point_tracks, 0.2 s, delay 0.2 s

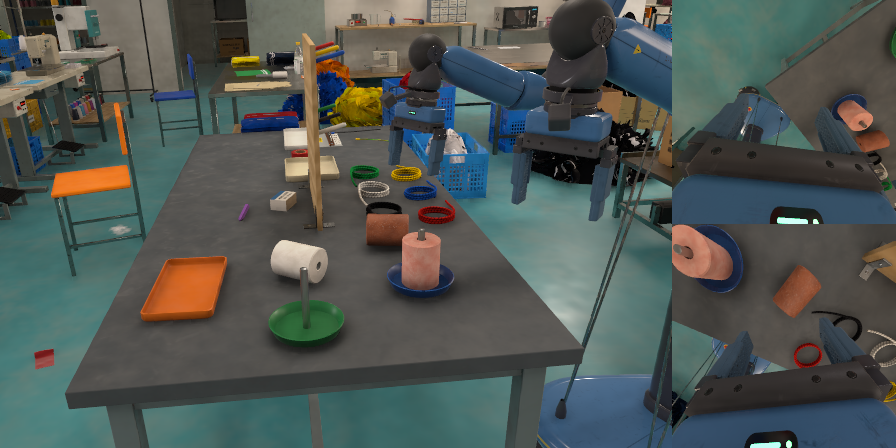R 162 -125 1186, -8 95 30, -69 -27 67, 94. L 301 -31 772, 1 93 38, -77 -23 59, 94. Base. Camera 1323, -3 -92 -38
0: (419.8, 105.3, 1.150)
1: (434.5, 169.0, 1.148)
2: (391.8, 157.9, 1.224)
10: (568.2, 112.6, 0.727)
11: (515.3, 192.1, 0.806)
12: (599.3, 209.6, 0.739)
base: (0.000, 0.000, 0.000)

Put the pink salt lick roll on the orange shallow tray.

0: (436.7, 122.0, 1.084)
1: (446.3, 189.9, 1.068)
2: (400.0, 176.8, 1.145)
10: (568.0, 112.6, 0.727)
11: (515.2, 192.1, 0.806)
12: (599.1, 209.6, 0.739)
